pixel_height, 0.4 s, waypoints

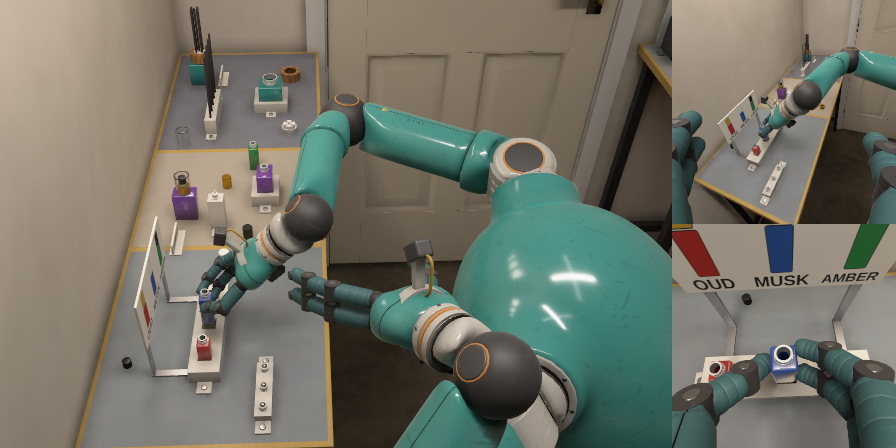R -204 847 788, -70 71 -2, -4 -1 100, 16, tips 0 -17 145, 12 16 147, -12 16 147. L 28 563 559, -45 33 83, 89 17 42, 126, tips 0 75 145, 12 -74 147, -12 -74 147. Base. Camera 937, 0 66 75, 100 0 0

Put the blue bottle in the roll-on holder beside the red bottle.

R209308062500500500486t500513495i500489496m500489496 L360274374500500500500 B500500500
